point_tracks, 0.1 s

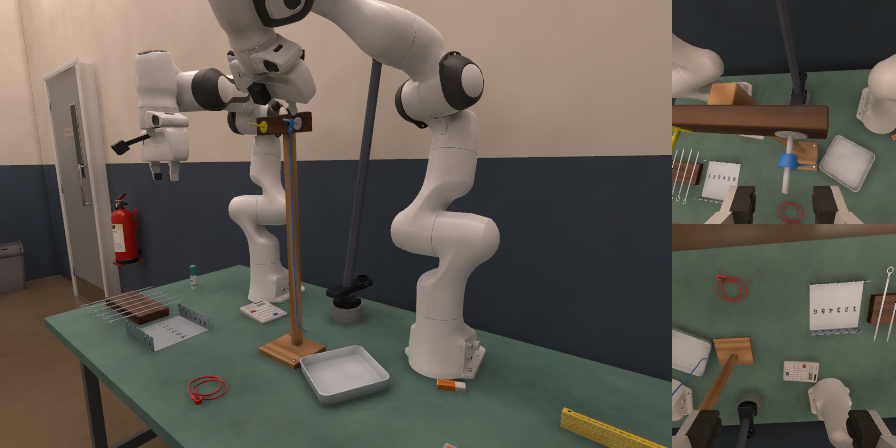R -417 -118 912, 2 98 17, -72 -11 68, 80. L -116 -257 819, 26 59 77, 81 30 -51, 36. Camera 515, -2 -98 -17
0: (159.3, 123.9, 0.892)
1: (172.9, 174.9, 0.878)
2: (156.0, 174.2, 0.946)
10: (259.3, 55.0, 0.727)
11: (291.5, 107.9, 0.805)
12: (272.7, 104.2, 0.833)

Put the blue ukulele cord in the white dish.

10: (264.1, 66.4, 0.743)
11: (295.7, 117.1, 0.820)
12: (277.4, 113.2, 0.849)
